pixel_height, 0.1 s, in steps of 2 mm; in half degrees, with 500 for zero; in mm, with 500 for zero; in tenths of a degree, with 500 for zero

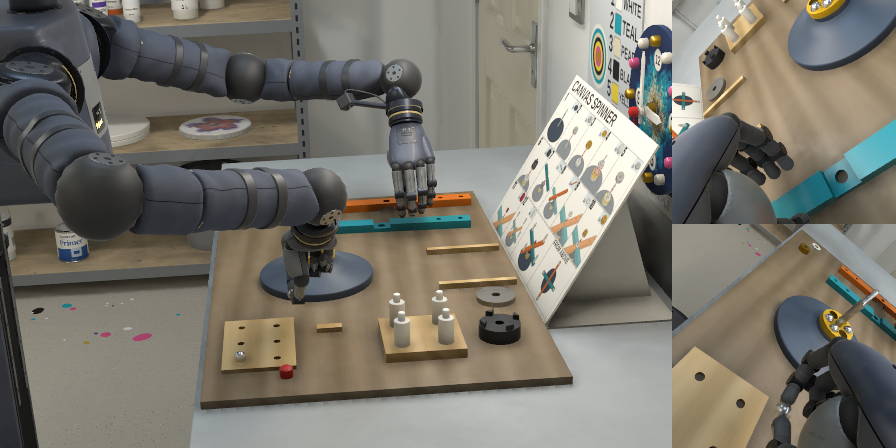R -86 658 1446, -8 100 2, -12 -3 99, 4, tips 17 33 107, 19 59 108, 6 45 65, -10 42 57, -21 41 52. L 90 662 1836, 4 100 1, -2 0 100, 40, tips 15 -19 124, 21 -74 126, 4 -74 125, -12 -75 122, -27 -77 109. Base. Camera 1569, -2 35 94, 100 4 0

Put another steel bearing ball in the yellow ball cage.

R300287457500518503496t500502499i501496498m500500500r500500500l500500500 L403203454500500500501t500500500i500499500m500500500r500500500l500500500 B500500500
